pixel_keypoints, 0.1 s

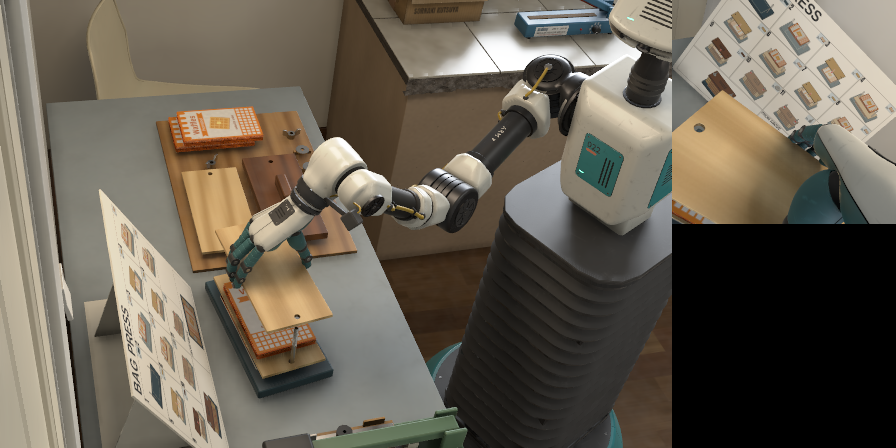R -108 81 1536, -11 74 67, -90 21 -39, 96, tips 15 -16 121, 22 113 120, 4 112 122, -13 111 119, -27 102 103. Base. Camera 1251, 12 -74 -67

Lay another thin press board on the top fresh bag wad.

R440497503467562503404587504t498504501i501493503m500499500r500497501l500503498 B500500500
